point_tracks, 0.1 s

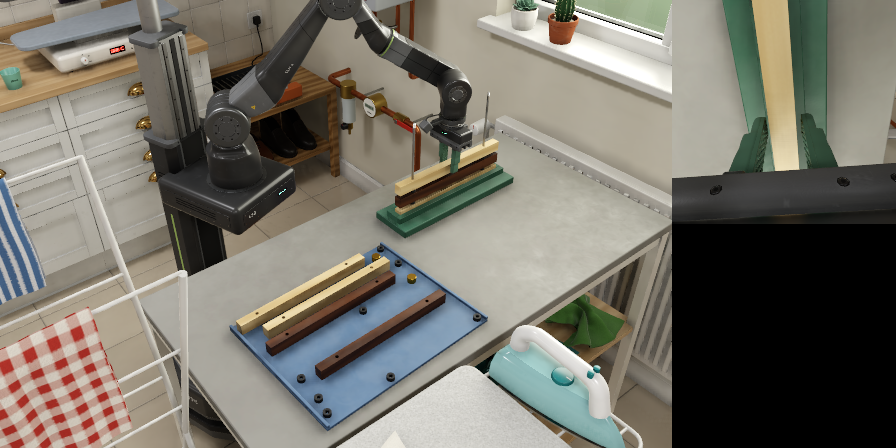R 304 -160 1899, 3 80 59, -59 -47 66, 31. Base. Camera 1146, -4 -80 -60
0: (451.0, 124.3, 1.827)
1: (454.6, 167.7, 1.882)
2: (441.4, 159.9, 1.916)
base: (0.000, 0.000, 0.000)

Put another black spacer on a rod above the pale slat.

0: (451.2, 123.1, 1.825)
1: (454.8, 166.7, 1.879)
2: (441.5, 158.8, 1.913)
